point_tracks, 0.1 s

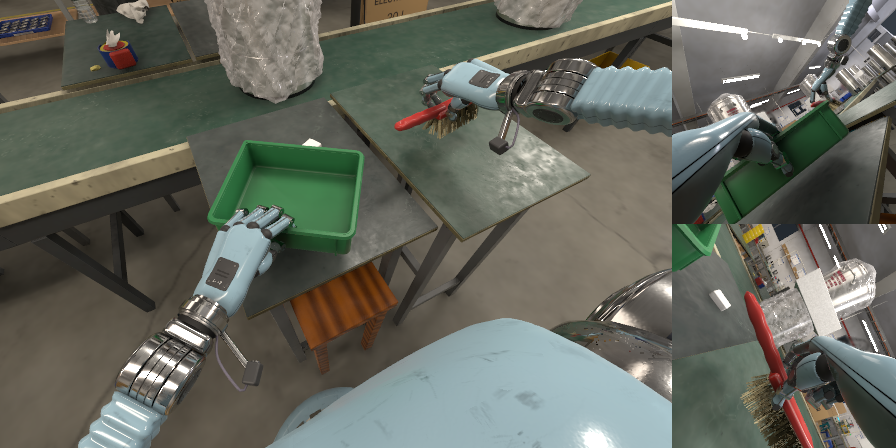R 240 -253 632, 20 17 96, -69 -68 27, 32, tips 16 67 127, 26 115 128, 7 115 128, -10 63 58, -22 62 51. L -96 30 502, 24 4 97, -28 96 3, 0, tips 17 -80 124, 25 -98 128, 6 -95 126, -11 -93 122, -28 -97 107. Camera 1298, 0 -58 -82
0: (454.9, 71.0, 0.516)
1: (453.2, 115.2, 0.625)
2: (434.7, 101.7, 0.639)
3: (0.016, 0.067, 0.127)
4: (0.026, 0.115, 0.128)
5: (0.007, 0.115, 0.128)
6: (-0.010, 0.063, 0.058)
7: (-0.022, 0.062, 0.051)
10: (242.4, 241.8, 0.385)
11: (278.5, 245.3, 0.502)
12: (281.7, 234.4, 0.501)
13: (0.017, -0.080, 0.124)
14: (0.025, -0.098, 0.128)
15: (0.006, -0.095, 0.126)
16: (-0.011, -0.093, 0.122)
17: (-0.028, -0.097, 0.107)

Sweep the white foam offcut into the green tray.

0: (455.1, 70.8, 0.515)
1: (450.7, 113.0, 0.626)
2: (437.4, 103.3, 0.636)
3: (0.017, 0.081, 0.124)
4: (0.025, 0.101, 0.125)
5: (0.007, 0.101, 0.124)
6: (-0.010, 0.064, 0.058)
7: (-0.021, 0.062, 0.050)
10: (242.1, 242.7, 0.384)
11: (278.5, 245.2, 0.501)
12: (281.7, 234.3, 0.500)
13: (0.017, -0.090, 0.121)
14: (0.023, -0.088, 0.124)
15: (0.006, -0.093, 0.125)
16: (-0.011, -0.094, 0.122)
17: (-0.028, -0.095, 0.106)
